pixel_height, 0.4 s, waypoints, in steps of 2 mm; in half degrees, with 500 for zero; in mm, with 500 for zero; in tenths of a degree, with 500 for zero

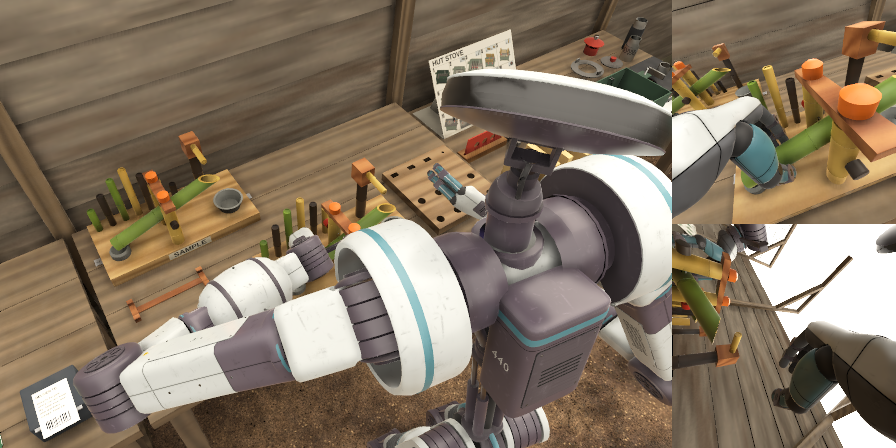R 288 948 986, -54 -3 84, -58 -71 -40, 40, tips 22 27 153, 30 88 154, 6 88 155. L -37 1098 818, 26 95 18, 56 1 -83, 37, tips 21 -27 153, 29 -85 155, 5 -85 155. Base. Camera 1985, 1 76 65, 100 -1 0

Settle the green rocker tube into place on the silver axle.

R439176518500500499501t500500500i500500500m500499499 L317259444500500500514t500506500i500492500m500492500
